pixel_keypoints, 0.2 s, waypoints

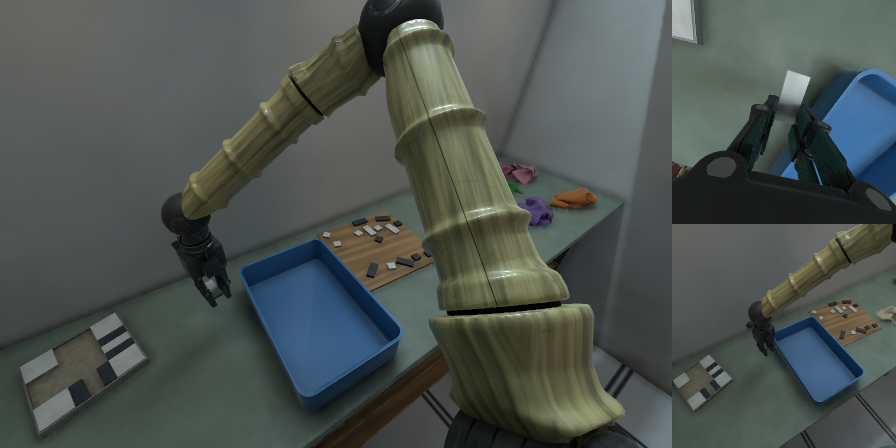R -292 164 705, 0 80 60, 71 -42 56, 25. Base. Camera 706, 0 -80 -60

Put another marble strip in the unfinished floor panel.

R339562459348623465364609461
